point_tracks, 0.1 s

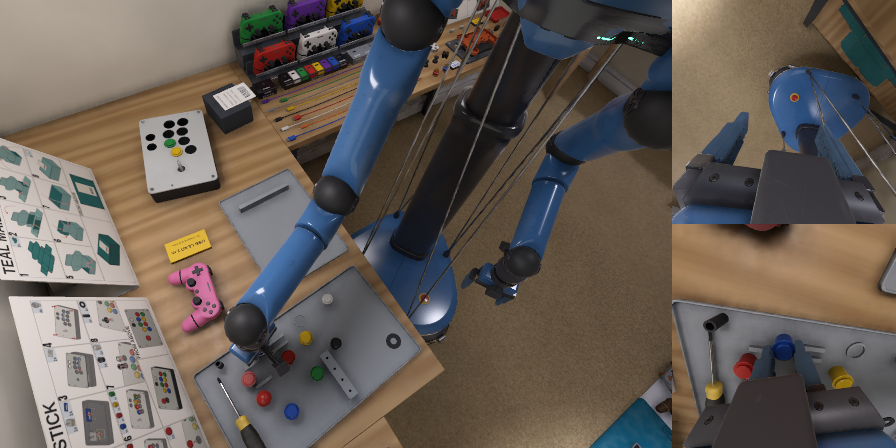R -181 288 865, -8 47 88, 54 -72 44, 30. L 423 196 1074, -8 47 88, -89 -43 15, 94. Base. Camera 1734, 8 -47 -88
0: (251.4, 335.7, 0.760)
1: (250.4, 355.6, 0.855)
2: (263.9, 337.2, 0.876)
10: (500.6, 276.2, 0.968)
11: (462.5, 281.5, 1.082)
12: (499.8, 299.7, 1.065)
base: (0.000, 0.000, 0.000)

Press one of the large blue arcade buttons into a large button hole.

0: (251.3, 335.9, 0.760)
1: (250.3, 355.9, 0.854)
2: (263.8, 337.5, 0.876)
